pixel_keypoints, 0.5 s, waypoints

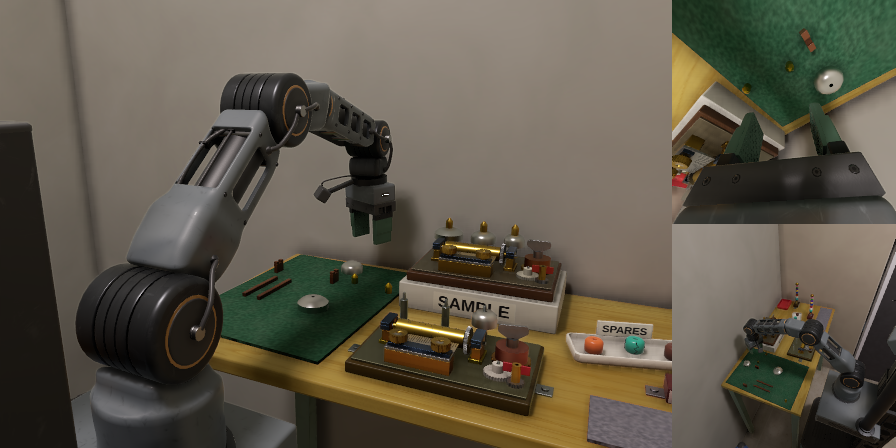R 71 18 1084, 6 96 28, -55 -20 81, 59. Base. Camera 1261, -1 -97 -25

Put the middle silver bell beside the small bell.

R516450574526539571505525567
